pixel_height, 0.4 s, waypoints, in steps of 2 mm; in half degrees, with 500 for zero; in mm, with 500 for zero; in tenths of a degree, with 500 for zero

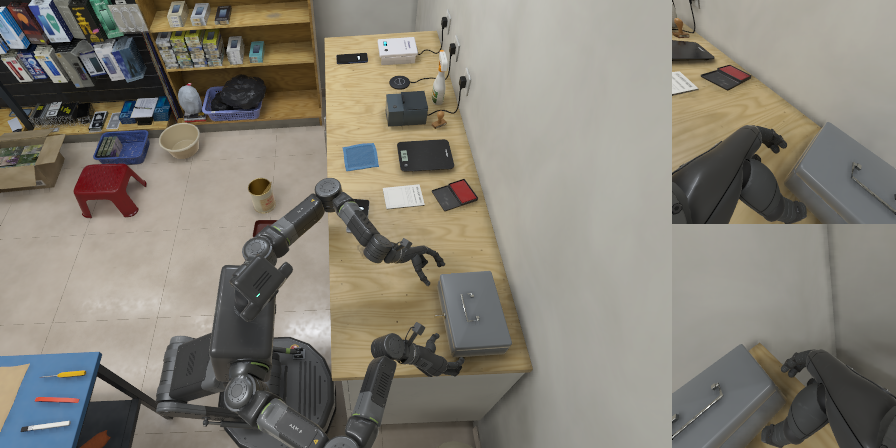R 260 1298 461, 57 59 57, 62 15 -77, 80, tips 15 0 124, 23 94 125, 6 94 126, -10 40 66, -21 39 60. L 252 1298 720, 60 59 -54, -57 -15 -81, 80, tips 15 0 124, 24 -94 126, 6 -95 125, -10 -40 66, -22 -39 60. Base. Camera 2275, -4 81 58, 100 5 0

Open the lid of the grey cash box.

R447341488500499500499t500501500i500499501m500500500r500500500l500500500 L435280488500497501500t500500500m500500500r500500500l500500500 B500500500
